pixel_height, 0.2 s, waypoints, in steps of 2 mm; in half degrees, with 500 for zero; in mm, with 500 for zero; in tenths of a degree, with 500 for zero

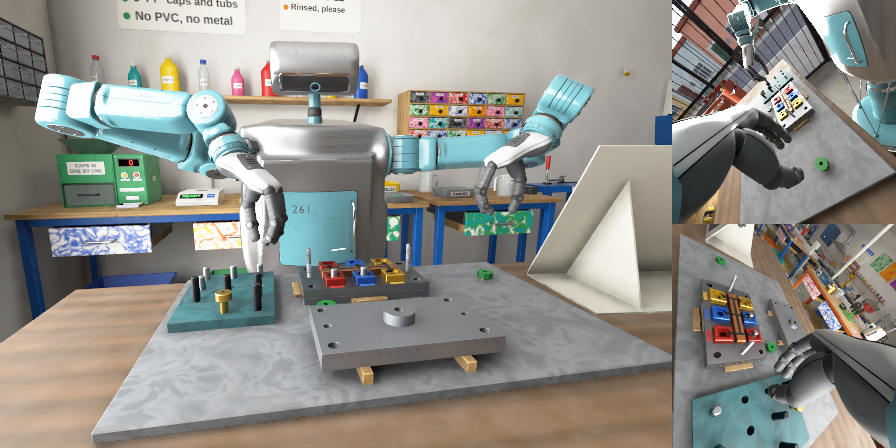R -123 135 589, -1 100 0, 77 1 -64, 20, tips 15 29 124, 24 65 125, 7 65 125. L 307 100 671, -1 100 0, 96 1 26, 41, tips 15 -18 124, 23 -74 126, 7 -74 125. Base. Camera 1136, 0 19 98, 100 0 0

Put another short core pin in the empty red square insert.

R208241494500442499501t500500500i500500500m500500500 L499206517500502499500t499501500i501500500m500500500 B499500500
